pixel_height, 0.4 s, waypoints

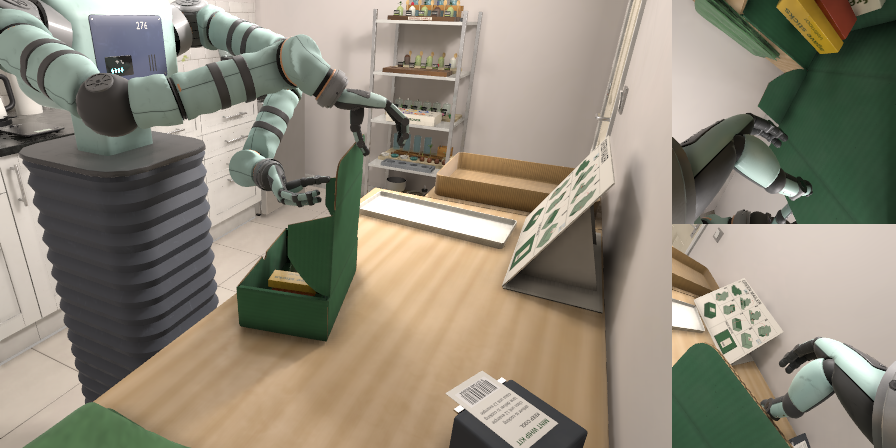R 87 206 803, 34 94 -1, 94 -34 -3, 50, tips 13 8 104, 18 70 105, 4 71 105. L -24 298 823, 95 -18 -23, 21 -14 97, 60, tips 13 -3 105, 18 -75 106, 4 -76 105. Base. Camera 528, 1 41 91, 100 -2 0

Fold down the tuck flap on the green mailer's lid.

R382149311500500500501t500500500i500500500m500500500 L324188230500500501499t500500500i500500500m500501500 B500500500
